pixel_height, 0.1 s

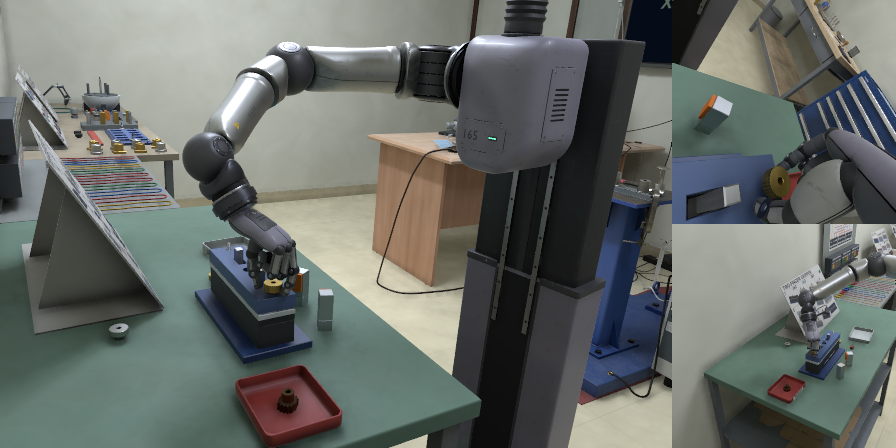R -76 331 721, -1 100 0, 93 1 -37, 19, tips 13 18 104, 12 62 105, 6 38 53, -8 36 47. Base. Camera 436, 2 31 95, 100 -5 0

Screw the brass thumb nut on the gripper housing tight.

R272283106500427500501t500499500i500500500m500500505r500498505 B500500500
